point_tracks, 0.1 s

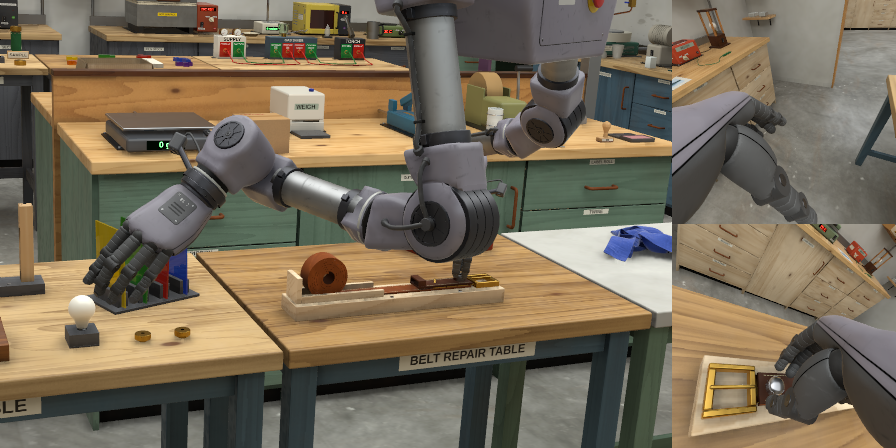R 252 89 2104, -7 96 27, -14 25 -96, 30, tips 15 24 125, 22 69 125, 5 70 125, -11 40 66, -27 38 59. L -280 62 1387, -49 76 43, 44 -20 87, 96, tips 15 12 123, 26 -105 124, 5 -106 125, -16 -106 122, -40 -102 103. Base. Camera 682, 6 -96 -26
0: (466.6, 209.4, 2.072)
1: (460.7, 263.4, 2.128)
2: (460.1, 270.8, 2.079)
3: (0.015, 0.024, 0.125)
4: (0.022, 0.069, 0.125)
5: (0.005, 0.070, 0.125)
6: (-0.011, 0.040, 0.066)
7: (-0.027, 0.038, 0.059)
10: (161.6, 199.7, 1.336)
11: (150.2, 259.3, 1.438)
12: (95.9, 280.7, 1.337)
13: (0.015, 0.012, 0.123)
14: (0.026, -0.105, 0.124)
15: (0.005, -0.106, 0.125)
16: (-0.016, -0.106, 0.122)
17: (-0.040, -0.102, 0.103)
base: (0.000, 0.000, 0.000)

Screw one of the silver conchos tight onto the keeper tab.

0: (464.8, 211.2, 2.073)
1: (454.7, 265.2, 2.127)
2: (465.1, 272.8, 2.081)
5: (0.005, 0.069, 0.125)
6: (-0.012, 0.040, 0.065)
7: (-0.027, 0.038, 0.058)
10: (161.6, 199.7, 1.336)
11: (150.3, 259.3, 1.438)
12: (95.9, 280.8, 1.337)
